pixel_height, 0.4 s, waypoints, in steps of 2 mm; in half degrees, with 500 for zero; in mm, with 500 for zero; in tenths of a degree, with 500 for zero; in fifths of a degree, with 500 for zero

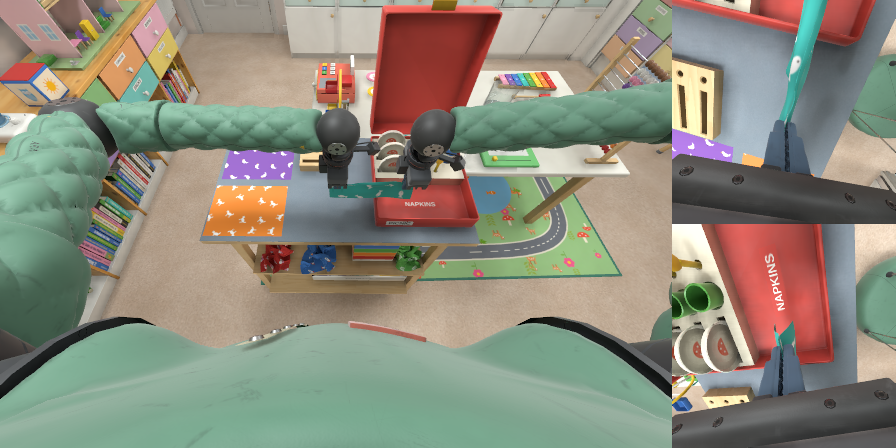R 193 564 441, 0 99 17, -1 17 -99, 2. L 3 564 444, 0 99 16, -1 16 -99, 2. Base. Head 0 60. Camera 1456, 0 87 49, 100 0 0

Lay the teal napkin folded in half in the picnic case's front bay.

R459176444538500500498 L391176443538500499498 B500500500
